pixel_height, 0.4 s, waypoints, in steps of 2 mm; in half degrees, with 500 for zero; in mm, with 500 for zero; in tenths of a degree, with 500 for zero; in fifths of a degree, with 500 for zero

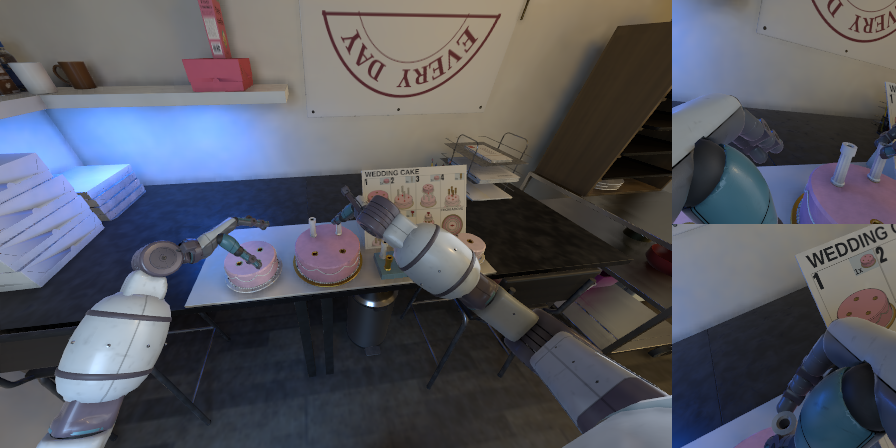R 12 458 639, -63 68 37, 51 1 86, 10, tips 21 36 153, 24 78 155, 9 55 79. L -235 468 516, 75 63 23, 5 28 -96, 119, tips 21 14 152, 30 -130 154, 6 -130 154. Base. Head -18 37. Camera 1473, 0 61 79, 100 0 0

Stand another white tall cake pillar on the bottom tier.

R338216507500500500510t500494500i499507500m500500507 L259242503t500500500i500500500m500500500 B500500500 E500500
